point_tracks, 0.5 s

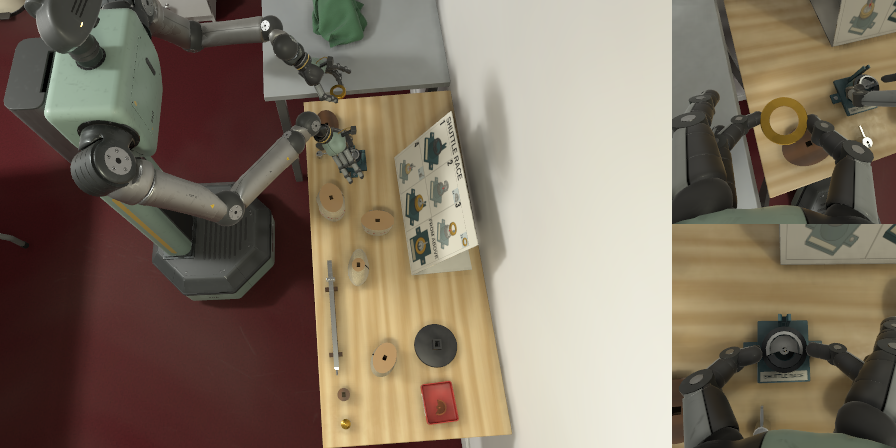R 60 -236 1682, 61 28 74, 11 90 -43, 46, tips 0 -33 128, 23 101 130, 0 31 131, -23 99 132. L 3 -447 1681, 68 42 60, -27 90 -33, 46, tips 0 33 144, 23 -78 145, 0 -31 146, -23 -78 145. Base. Camera 1548, -4 -35 -94
0: (330.6, 138.5, 1.594)
1: (351.5, 144.8, 1.696)
2: (353.9, 161.2, 1.668)
3: (0.000, -0.033, 0.128)
4: (0.023, 0.101, 0.130)
5: (0.000, 0.031, 0.131)
6: (-0.023, 0.099, 0.132)
10: (310.5, 68.5, 1.610)
11: (333.2, 98.1, 1.671)
12: (338.4, 82.2, 1.692)
13: (0.000, 0.033, 0.144)
14: (0.023, -0.078, 0.145)
15: (0.000, -0.031, 0.146)
16: (-0.023, -0.078, 0.145)
base: (0.000, 0.000, 0.000)

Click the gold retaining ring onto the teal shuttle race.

0: (330.3, 145.9, 1.529)
1: (351.6, 148.7, 1.633)
2: (356.3, 165.9, 1.606)
3: (0.000, -0.032, 0.129)
4: (0.023, 0.102, 0.130)
6: (-0.023, 0.103, 0.130)
10: (311.2, 71.9, 1.604)
11: (334.6, 99.6, 1.668)
12: (338.6, 87.1, 1.685)
13: (0.000, 0.001, 0.133)
15: (0.000, 0.017, 0.122)
